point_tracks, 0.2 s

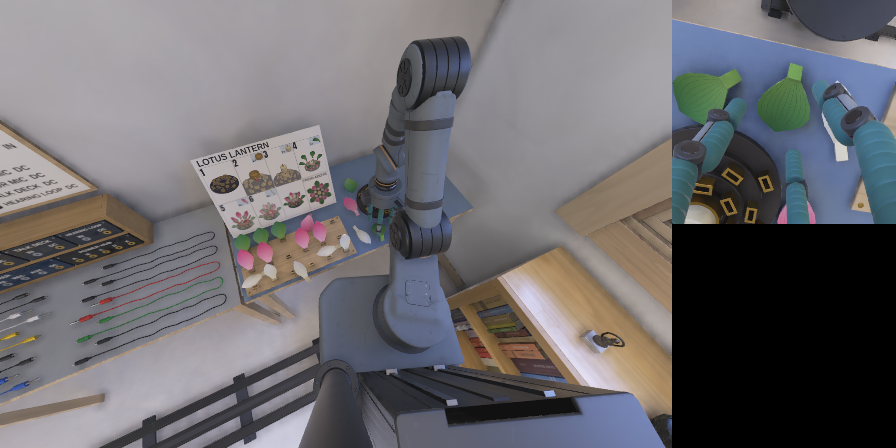R 159 -2 823, 6 59 80, -22 79 -57, 70. Base. Head -4 61. Camera 760, 0 -48 -88
0: (381.7, 200.5, 0.726)
1: (379.5, 213.0, 0.848)
2: (376.9, 232.6, 0.797)
base: (0.000, 0.000, 0.000)
head: (-0.070, 1.066)

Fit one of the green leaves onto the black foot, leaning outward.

0: (381.9, 201.4, 0.729)
1: (379.8, 213.7, 0.851)
2: (377.1, 233.2, 0.800)
head: (-0.073, 1.065)
